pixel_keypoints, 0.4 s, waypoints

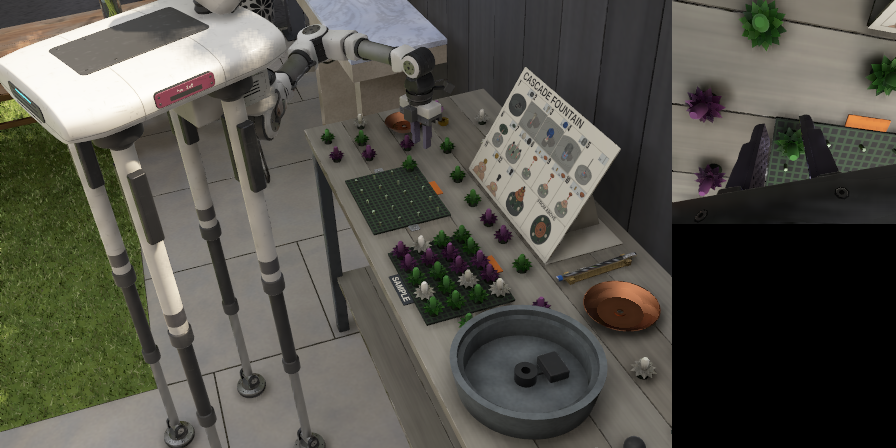R 227 -221 2022, 10 80 59, 61 42 -67, 30. Base. Camera 1959, -10 -79 -60

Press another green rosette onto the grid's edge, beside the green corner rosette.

R605302520601357520613367520 B500500500
